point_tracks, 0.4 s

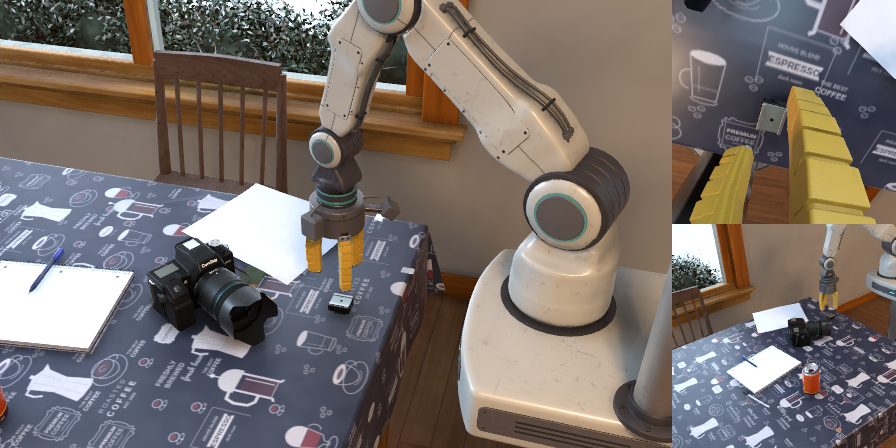R 4 80 1306, 2 83 56, -26 -54 80, 57. Camera 876, -1 -83 -56
0: (336.3, 211.1, 1.239)
1: (343.6, 284.9, 1.275)
2: (331.5, 257.8, 1.337)

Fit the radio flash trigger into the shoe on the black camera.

0: (337.3, 239.2, 1.255)
1: (343.9, 311.3, 1.292)
2: (333.4, 283.6, 1.353)
